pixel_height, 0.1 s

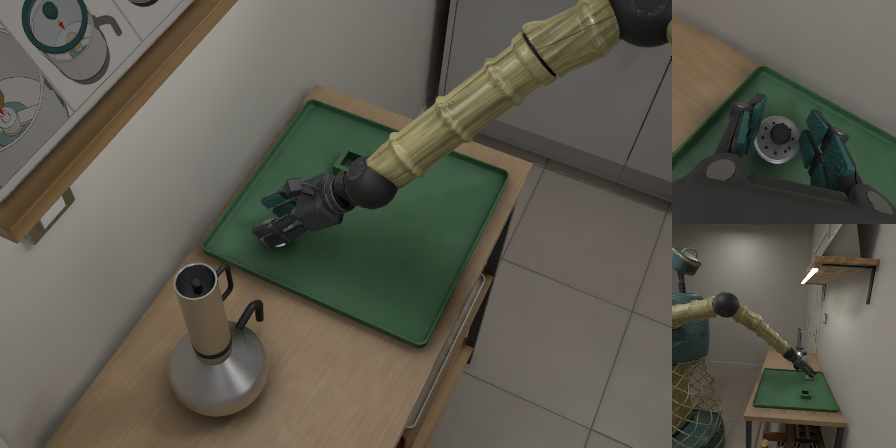R -120 1170 856, -74 65 15, 20 0 98, 54. Camera 1223, -1 81 59, 100 1 0

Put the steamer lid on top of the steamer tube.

R272220053500500500460
